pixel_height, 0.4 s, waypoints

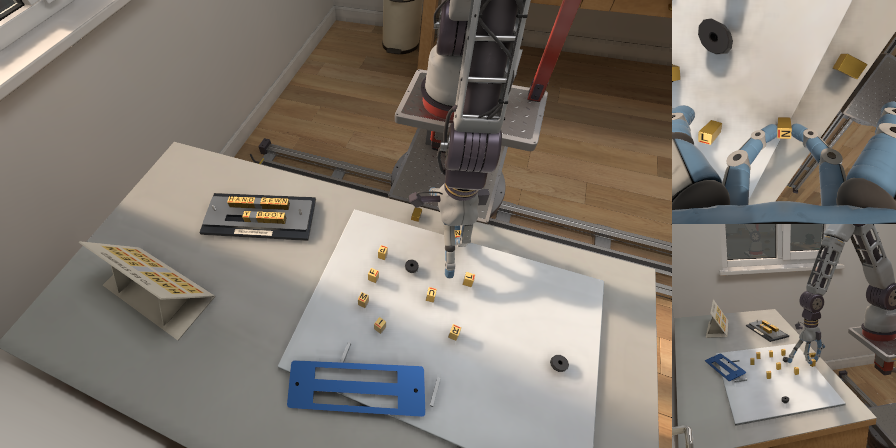R 178 718 467, 0 100 1, -2 -1 100, 126, tips 18 -98 131, 18 104 128, -18 15 149, -18 -15 149. Camera 758, -7 82 57, 100 8 0

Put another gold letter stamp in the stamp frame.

R448227069500500500500i500500501m500489497r500512496
